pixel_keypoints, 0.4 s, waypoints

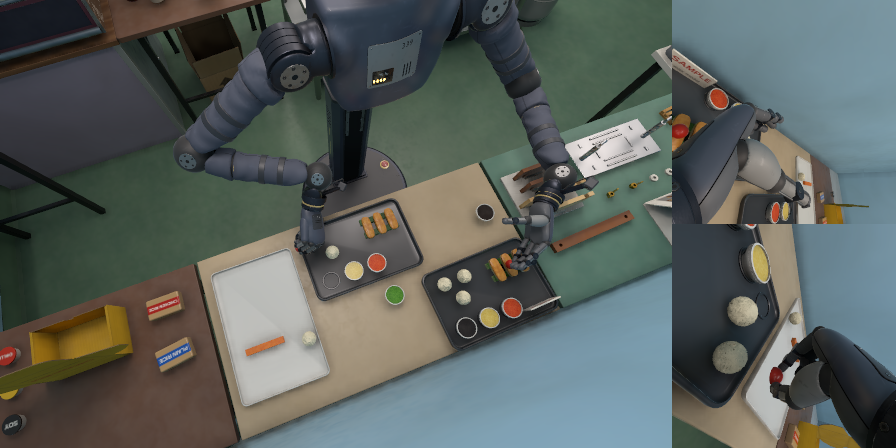R -101 64 993, -57 51 65, 43 85 -28, 8, tips 15 30 125, 15 62 126, 7 44 68, -10 41 60, -21 40 54. L 432 48 840, -92 35 -20, -34 -94 -7, 96, tips 15 12 123, 21 -106 124, 4 -106 125, -13 -107 122, -28 -104 102. Base. Camera 1041, -1 -31 -95

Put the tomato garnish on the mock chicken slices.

R511470520491513508496518512t501506499i501494498m500500500r500500501l500500500 L715502500 B500500500
